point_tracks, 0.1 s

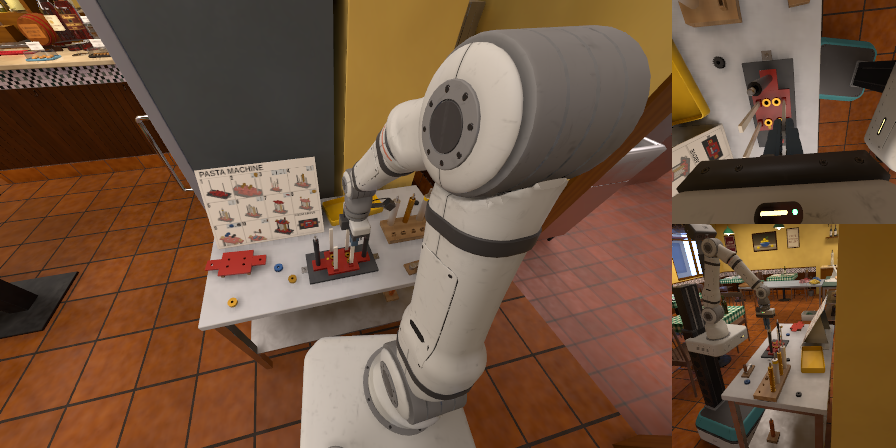R 55 52 691, 0 66 75, 21 73 -65, 5. Base. Camera 721, 0 -66 -75
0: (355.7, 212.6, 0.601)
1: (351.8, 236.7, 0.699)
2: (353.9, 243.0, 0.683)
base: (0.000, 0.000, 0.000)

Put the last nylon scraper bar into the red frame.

0: (355.4, 214.5, 0.608)
1: (351.8, 238.7, 0.704)
2: (353.5, 243.7, 0.691)
